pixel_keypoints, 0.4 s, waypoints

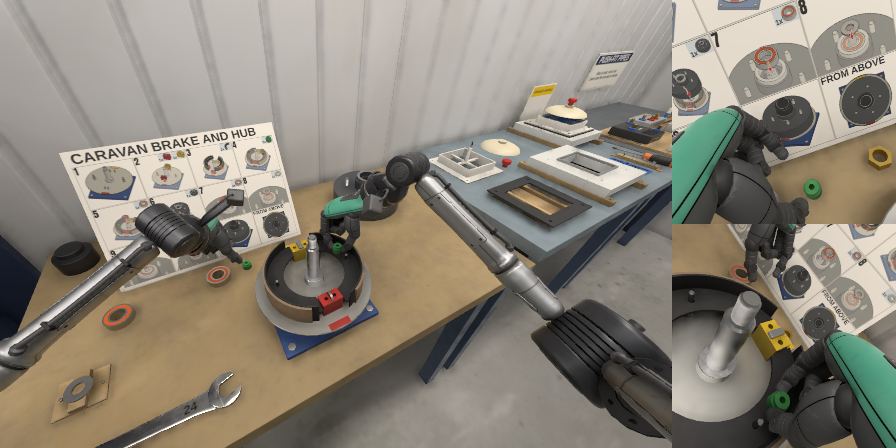R 3 47 550, -7 82 57, -88 -31 35, 5, tips 15 33 124, 16 61 125, 7 43 68, -10 40 60, -21 39 54. L -231 60 587, 27 60 75, 54 55 -64, 26, tips 15 -18 124, 16 -75 125, 6 -44 74, -10 -40 66, -21 -39 60. Base. Head -8 32. Camera 491, 2 -77 -64

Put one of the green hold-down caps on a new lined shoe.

R507446471506525477498520475t502515495i503485495m500501496r500501497l500501498 L362489500400547504395530497t500500500i500500500m500500500r499500500l500500499 B500500500
